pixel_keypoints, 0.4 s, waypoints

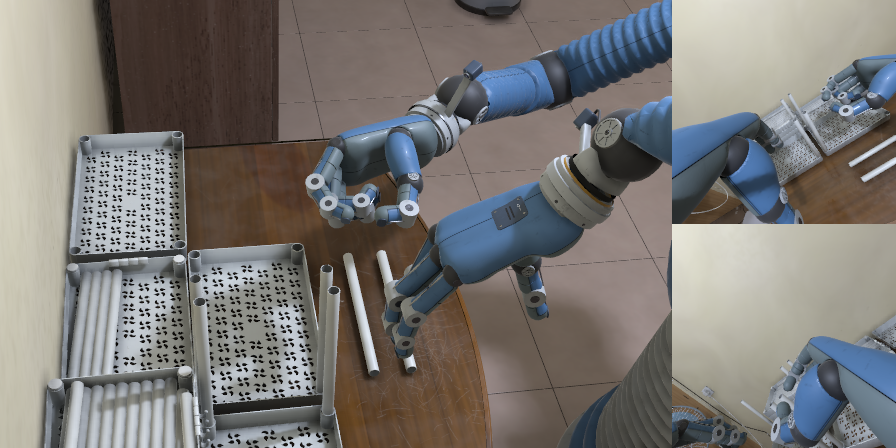R 39 -2 1482, -6 79 -61, -100 -7 0, 11, tips 30 49 176, 31 102 179, 11 70 119, -19 64 106. L 170 112 1364, -3 75 67, 99 -7 13, 154, tips 27 17 196, 37 -167 198, 7 -168 200, -22 -169 194. Camera 1978, 4 -75 -67

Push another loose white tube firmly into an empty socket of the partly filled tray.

R542388519549503545531501544t500500500i500500500m500500500r500500500 L642527501694621500565637500
